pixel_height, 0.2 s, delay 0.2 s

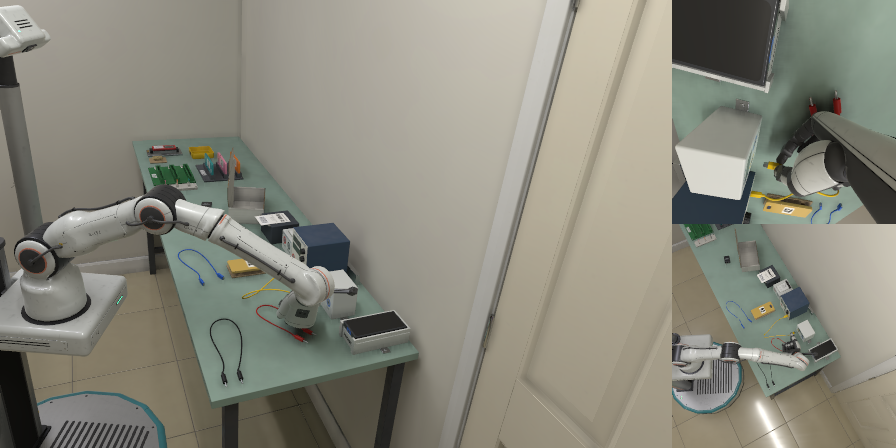R -14 905 1342, -9 18 98, -16 97 -20, 0, tips 23 64 174, 27 86 177, 9 65 89, -14 61 80, -30 55 76. Base. Camera 962, 4 44 90, 100 -9 0

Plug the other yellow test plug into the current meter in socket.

R309293056503502501500t503529485i501467485m500500500r500500499l501501500
